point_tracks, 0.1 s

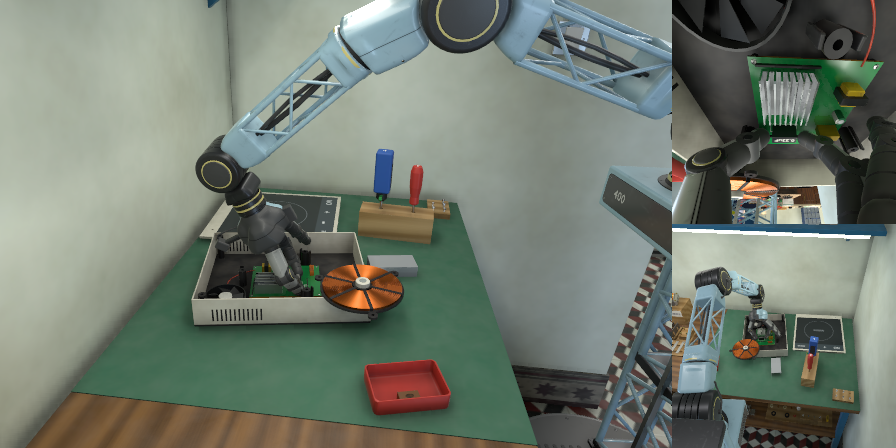R -83 108 962, 42 78 47, -9 -48 87, 38, tips 0 -33 176, 30 111 167, 0 29 178, -30 116 164. Base. Camera 557, 4 -90 -43
0: (266.5, 230.4, 0.906)
1: (295.0, 283.5, 0.937)
2: (294.7, 267.2, 0.988)
3: (0.000, -0.033, 0.176)
4: (0.030, 0.111, 0.167)
5: (0.000, 0.029, 0.178)
6: (-0.030, 0.116, 0.164)
base: (0.000, 0.000, 0.000)

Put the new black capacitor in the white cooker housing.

0: (266.8, 228.8, 0.903)
1: (295.3, 282.3, 0.934)
2: (294.9, 265.7, 0.986)
3: (0.000, -0.034, 0.176)
4: (0.030, 0.115, 0.164)
5: (0.000, 0.028, 0.178)
6: (-0.030, 0.118, 0.162)
